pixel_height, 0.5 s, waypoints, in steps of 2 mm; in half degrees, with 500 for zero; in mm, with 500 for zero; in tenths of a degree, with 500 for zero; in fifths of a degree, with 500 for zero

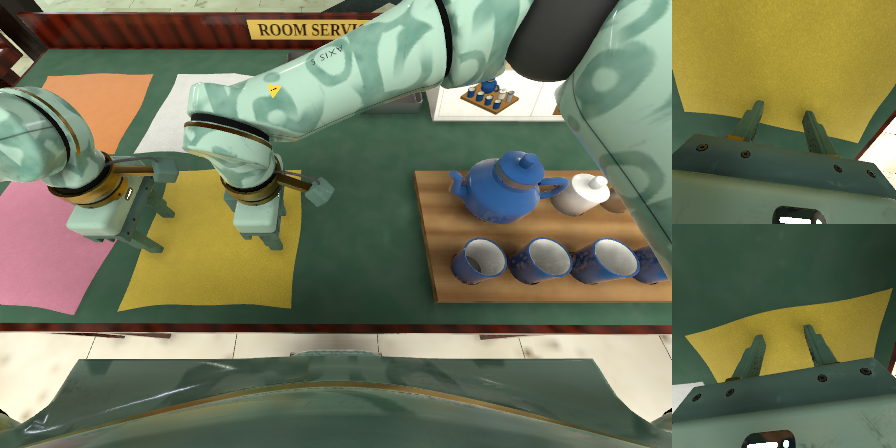R -99 386 191, 1 100 0, 0 0 -100, 54. L -298 386 187, -1 100 0, 0 0 -100, 55. Base. Head 0 63. Camera 1219, 0 89 45, 100 0 0

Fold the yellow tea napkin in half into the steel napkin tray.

R278228413500500500500 L161230413499501499500 B500500500
